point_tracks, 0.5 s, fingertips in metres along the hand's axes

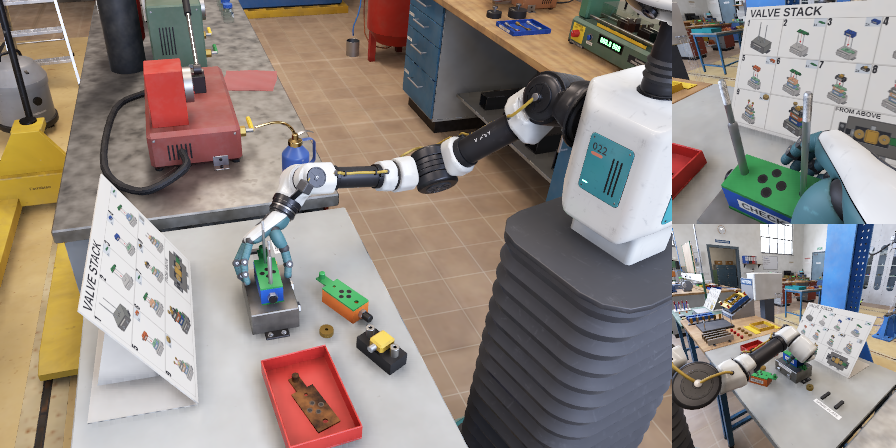R -146 109 1268, 15 99 -5, -93 13 -35, 74, tips 15 3 124, 21 92 125, 4 90 125, -12 87 122, -27 87 109. Base. Camera 1725, 2 -82 -58
0: (258.0, 218.6, 1.274)
1: (287.3, 271.1, 1.284)
2: (244.5, 277.9, 1.251)
3 thumb: (0.015, 0.003, 0.124)
4 index: (0.021, 0.092, 0.125)
5 middle: (0.004, 0.090, 0.125)
6 ring: (-0.012, 0.087, 0.122)
7 little: (-0.027, 0.087, 0.109)
base: (0.000, 0.000, 0.000)

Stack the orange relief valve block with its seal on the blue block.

0: (256.4, 209.5, 1.275)
1: (284.1, 262.2, 1.284)
2: (244.6, 268.2, 1.254)
3 thumb: (0.015, 0.006, 0.125)
4 index: (0.021, 0.087, 0.126)
5 middle: (0.004, 0.087, 0.125)
6 ring: (-0.013, 0.088, 0.122)
7 little: (-0.028, 0.089, 0.109)
